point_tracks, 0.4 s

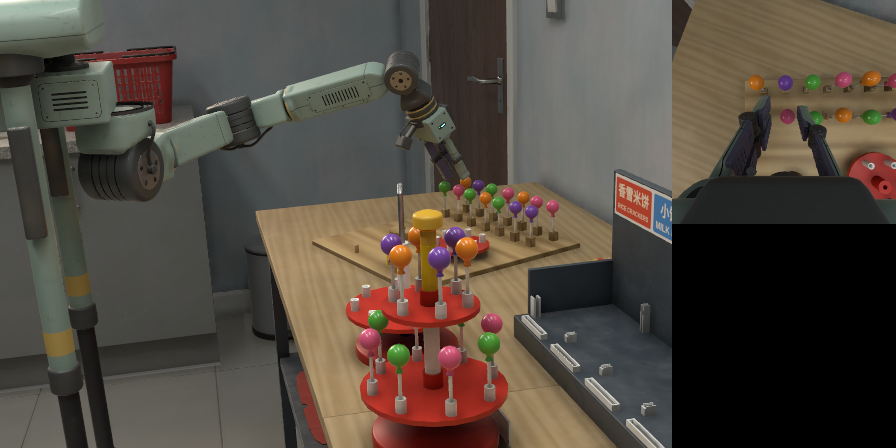R 250 -115 1844, 49 74 46, 47 22 -85, 34. Base. Camera 544, -6 -96 -28
0: (429.4, 122.4, 1.789)
1: (447.1, 165.8, 1.867)
2: (462.2, 170.2, 1.821)
base: (0.000, 0.000, 0.000)

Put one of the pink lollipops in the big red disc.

0: (430.4, 137.1, 1.791)
1: (448.5, 179.7, 1.869)
2: (463.7, 184.3, 1.823)
